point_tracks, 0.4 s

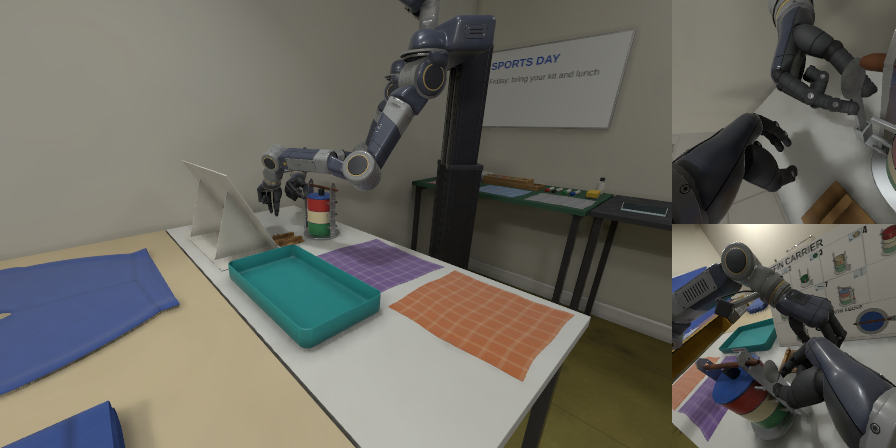R -117 -106 1176, 60 64 -48, -75 23 -62, 2, tips 15 35 125, 16 58 126, 7 45 63, -10 43 56, -22 42 50. L -227 -49 1150, 0 95 32, 42 29 -86, 29, tips 15 -25 124, 24 -69 125, 6 -69 125, -10 -40 66, -21 -39 60. Base. Camera 399, 0 -95 -32
0: (287.7, 177.2, 1.234)
1: (306.5, 194.7, 1.183)
2: (301.9, 195.7, 1.170)
3: (0.015, 0.035, 0.125)
4: (0.016, 0.058, 0.126)
5: (0.007, 0.045, 0.063)
6: (-0.010, 0.043, 0.056)
7: (-0.022, 0.042, 0.050)
10: (272.0, 177.9, 1.112)
11: (275.6, 211.6, 1.129)
12: (272.3, 208.3, 1.171)
13: (0.015, -0.025, 0.124)
14: (0.024, -0.069, 0.125)
15: (0.006, -0.069, 0.125)
16: (-0.010, -0.040, 0.066)
17: (-0.021, -0.039, 0.060)
base: (0.000, 0.000, 0.000)

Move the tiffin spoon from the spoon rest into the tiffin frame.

0: (287.8, 181.2, 1.239)
1: (306.4, 198.9, 1.188)
2: (302.2, 199.8, 1.175)
3: (0.017, 0.044, 0.122)
4: (0.017, 0.049, 0.123)
7: (-0.022, 0.042, 0.051)
10: (272.1, 177.9, 1.112)
11: (275.7, 211.6, 1.129)
12: (272.4, 208.3, 1.171)
16: (-0.010, -0.041, 0.066)
17: (-0.022, -0.039, 0.060)
